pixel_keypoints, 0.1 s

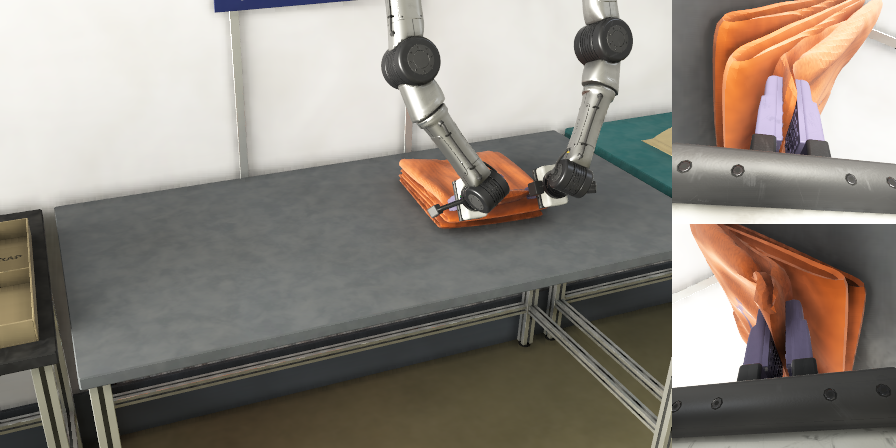R 492 -79 1993, -24 14 96, 17 98 -10, 7. L 292 -49 1940, -23 13 96, -17 -98 9, 7. Base. Camera 1718, -1 -89 -46

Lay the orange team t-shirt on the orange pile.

R721439500694437500698465500 L639456500618454500622482499
